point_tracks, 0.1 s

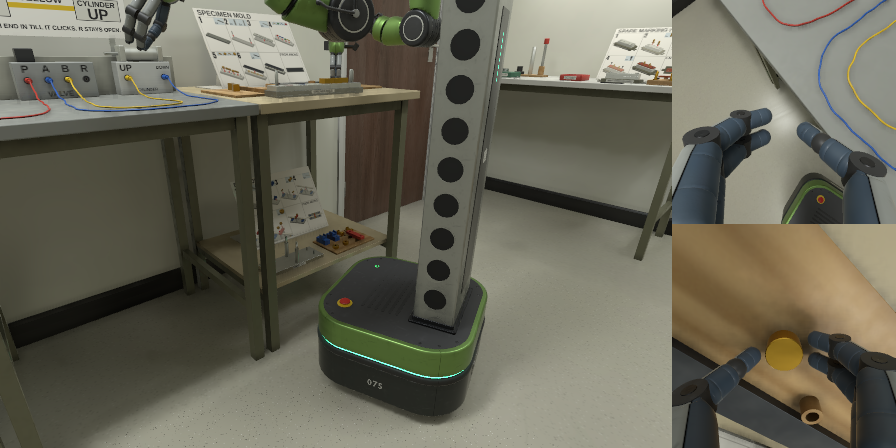R 1 -551 1553, 0 93 37, -5 37 -93, 45, tips 0 -31 145, 12 31 147, -12 31 147. L -378 -357 792, -50 84 23, -1 -27 96, 24, tips 0 21 145, 12 -20 146, -12 -20 146. Base. Camera 974, 1 -92 -39
0: (335.5, 43.8, 1.509)
1: (335.7, 77.9, 1.583)
2: (334.9, 78.5, 1.523)
3: (0.000, -0.031, 0.145)
4: (0.012, 0.031, 0.147)
5: (-0.012, 0.031, 0.147)
10: (165.2, -20.9, 0.764)
11: (145.4, 41.1, 0.813)
12: (135.3, 37.5, 0.771)
13: (0.000, 0.021, 0.145)
14: (0.012, -0.020, 0.146)
15: (-0.012, -0.020, 0.146)
base: (0.000, 0.000, 0.000)

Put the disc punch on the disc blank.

0: (335.5, 43.8, 1.509)
1: (335.7, 78.0, 1.580)
2: (334.9, 78.5, 1.526)
3: (0.000, -0.027, 0.145)
4: (0.012, 0.026, 0.147)
5: (-0.012, 0.026, 0.147)
10: (165.1, -20.9, 0.764)
11: (145.4, 41.1, 0.813)
12: (135.3, 37.5, 0.771)
